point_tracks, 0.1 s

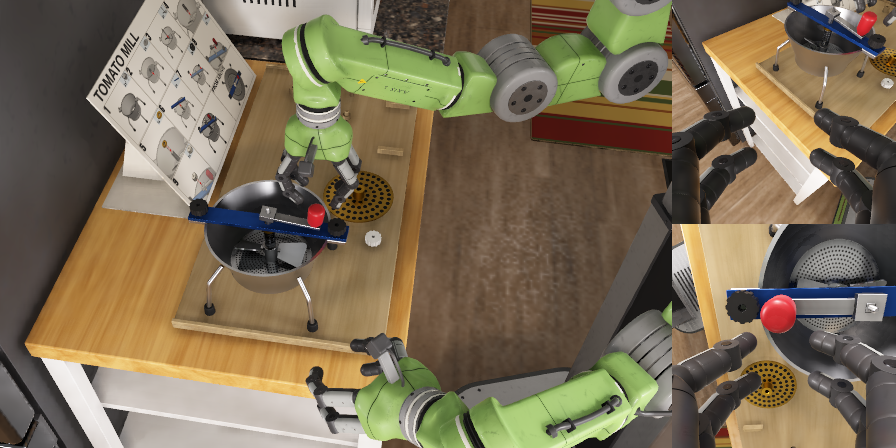R -25 -52 1104, -1 64 77, -99 -14 10, 40, tips 18 -28 147, 18 28 147, -18 27 146, -18 -28 147. L 10 179 877, -51 -11 85, 78 -47 41, 44, tips 18 30 146, 18 -30 146, -18 -30 146, -18 30 146. Base. Camera 1003, 0 -65 -76
0: (317.6, 130.0, 1.012)
1: (337.8, 191.5, 1.101)
2: (298.8, 186.2, 1.107)
3: (0.018, -0.028, 0.147)
4: (0.018, 0.028, 0.147)
5: (-0.018, 0.027, 0.146)
6: (-0.018, -0.028, 0.147)
10: (403.0, 403.7, 0.775)
11: (364.2, 357.2, 0.891)
12: (322.6, 386.8, 0.864)
13: (0.018, 0.030, 0.146)
14: (0.018, -0.030, 0.146)
15: (-0.018, -0.030, 0.146)
16: (-0.018, 0.030, 0.146)
base: (0.000, 0.000, 0.000)

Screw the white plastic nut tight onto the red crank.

0: (323.1, 116.8, 1.033)
1: (342.8, 175.2, 1.125)
2: (305.0, 176.1, 1.124)
3: (0.018, -0.027, 0.147)
4: (0.018, 0.027, 0.147)
5: (-0.018, 0.028, 0.147)
6: (-0.018, -0.027, 0.147)
10: (402.9, 403.3, 0.775)
11: (364.2, 357.0, 0.891)
12: (322.5, 386.7, 0.864)
13: (0.018, 0.031, 0.146)
14: (0.018, -0.030, 0.147)
15: (-0.018, -0.030, 0.147)
16: (-0.018, 0.030, 0.147)
